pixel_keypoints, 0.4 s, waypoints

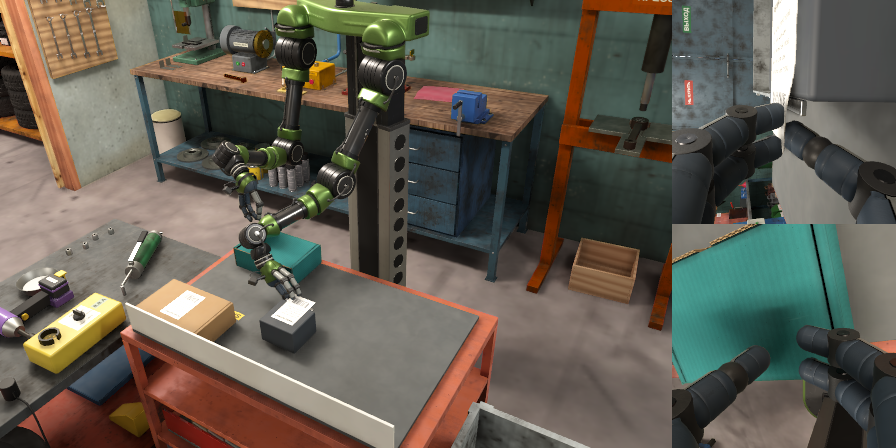R -276 -27 1968, 25 95 20, -66 1 75, 17, tips 0 -18 146, 12 16 147, -12 16 147. L -123 213 1703, 64 54 -55, -9 76 64, 0, tips 0 6 144, 12 -7 146, -12 -7 146. Base. Camera 1968, -4 -86 -52

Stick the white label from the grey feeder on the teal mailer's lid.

Rt500500500i500499500m500499500 L434556489457596490457589490t500490495i500510496m500509496 B500500500
